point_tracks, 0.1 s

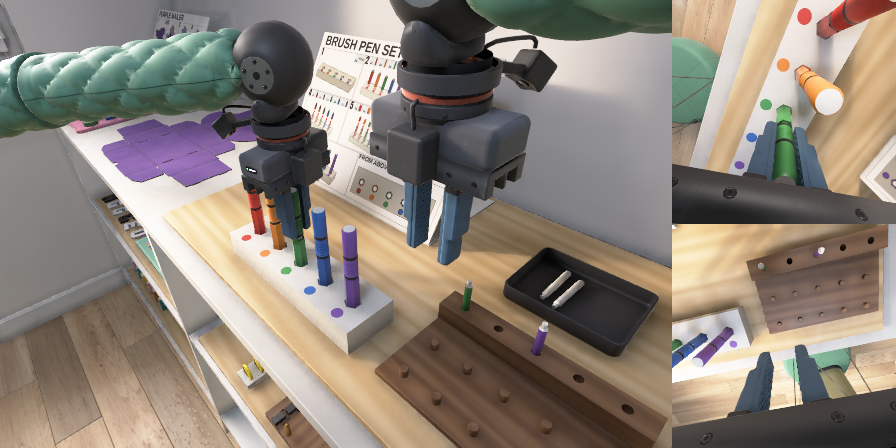R 86 14 368, 6 82 56, 65 40 -65, 24. L -55 0 566, 6 82 56, 62 -48 63, 17. Camera 435, -6 -82 -56
0: (443.9, 106.0, 0.300)
1: (412.9, 228.8, 0.382)
2: (453.1, 250.0, 0.353)
10: (283.2, 140.6, 0.498)
11: (303.8, 216.6, 0.577)
12: (285.7, 229.3, 0.554)

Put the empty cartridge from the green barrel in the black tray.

0: (444.1, 106.3, 0.300)
1: (413.0, 229.0, 0.382)
2: (453.1, 250.2, 0.353)
10: (281.5, 130.6, 0.492)
11: (300.8, 209.4, 0.570)
12: (286.4, 220.9, 0.549)
